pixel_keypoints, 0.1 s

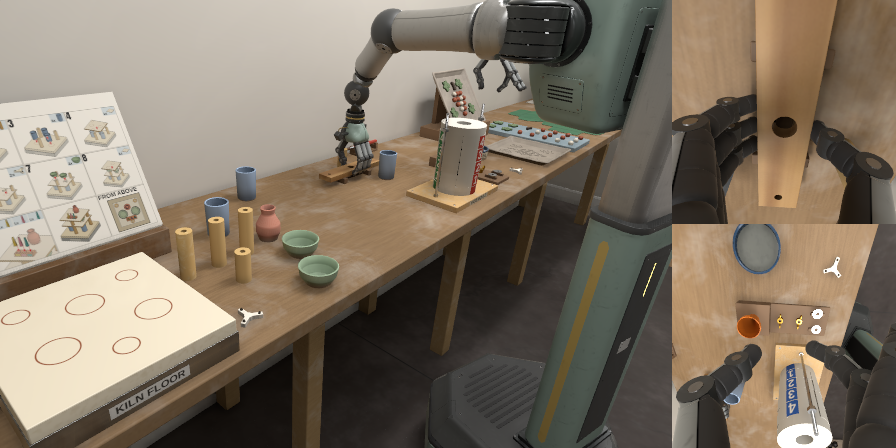R 511 -456 1570, -5 90 44, 83 28 -48, 42, tips 0 -31 145, 23 98 133, 0 29 147, -23 100 132. L 51 -187 1542, -5 90 43, -75 -32 58, 44, tips 0 32 144, 23 -30 146, 0 -30 146, -23 -30 146. Base. Camera 536, 5 -90 -44

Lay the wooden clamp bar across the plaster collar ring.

R660235500643291501664295498t500500500i500504496m500500500r500504496 L517358499509410496520415502t500475492i500515497m500515497r500514497 B500500500
